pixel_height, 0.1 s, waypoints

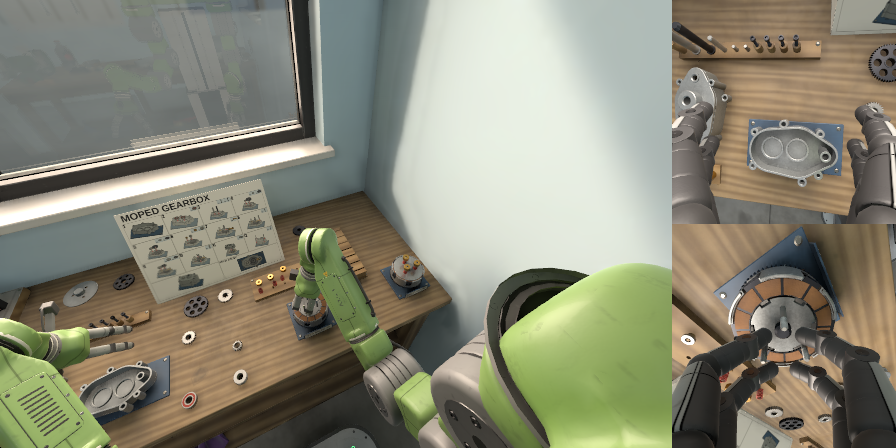R -91 690 360, -21 98 -1, -10 -3 -99, 20, tips 18 -18 147, 18 18 147, -18 13 145, -18 -14 145. L -554 609 197, -29 91 30, 89 15 43, 126, tips 18 74 147, 18 -74 147, -18 -74 147, -18 74 147. Base. Camera 774, 0 72 70, 100 0 0

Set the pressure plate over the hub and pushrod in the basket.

R301289146500500500501t500500500i500501500m500505501r500496501 L086350165 B501500500
